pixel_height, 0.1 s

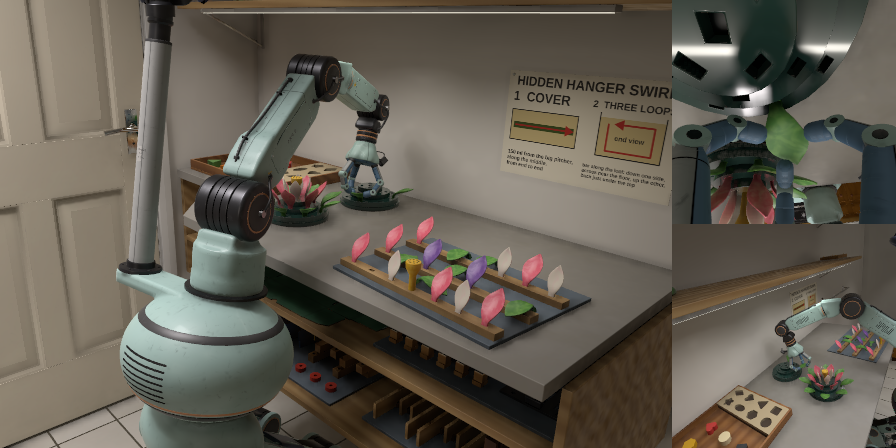R 61 449 1599, -18 93 -31, 26 -26 -93, 40, tips 0 -27 133, 26 15 133, -23 15 132. Base. Camera 499, 1 32 95, 100 -2 0

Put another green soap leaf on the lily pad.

R354195047500500500485t500504498i494496497m505498497 B500500500
